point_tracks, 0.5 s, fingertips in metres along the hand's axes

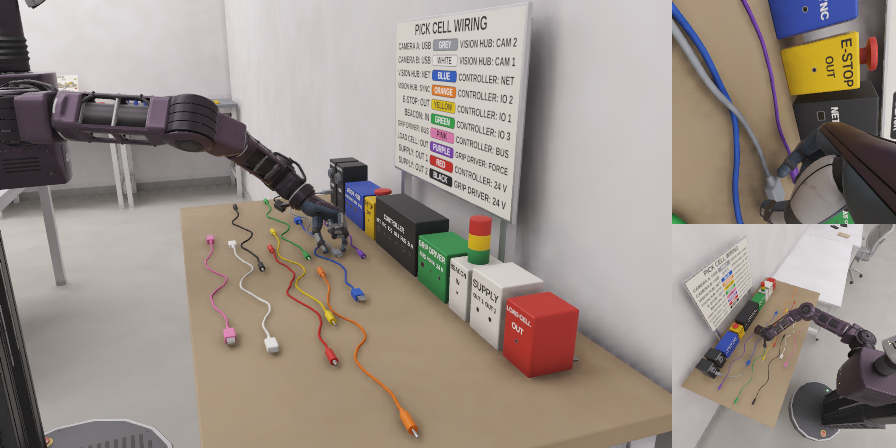R -4 51 1184, 18 94 -29, 96 -10 27, 15, tips 13 20 104, 13 58 106, 5 37 63, -8 34 55, -18 33 50. Base. Camera 417, -2 -95 -30
0: (323.4, 195.1, 1.219)
1: (325.5, 247.5, 1.179)
2: (341.0, 245.7, 1.189)
3 thumb: (0.013, 0.020, 0.104)
4 index: (0.013, 0.058, 0.106)
5 middle: (0.005, 0.037, 0.063)
6 ring: (-0.008, 0.034, 0.055)
7 little: (-0.018, 0.033, 0.050)
base: (0.000, 0.000, 0.000)

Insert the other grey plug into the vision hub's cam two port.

0: (323.5, 197.6, 1.218)
1: (327.5, 249.9, 1.179)
2: (339.6, 248.4, 1.186)
3 thumb: (0.013, 0.025, 0.104)
4 index: (0.013, 0.053, 0.105)
7 little: (-0.018, 0.033, 0.049)
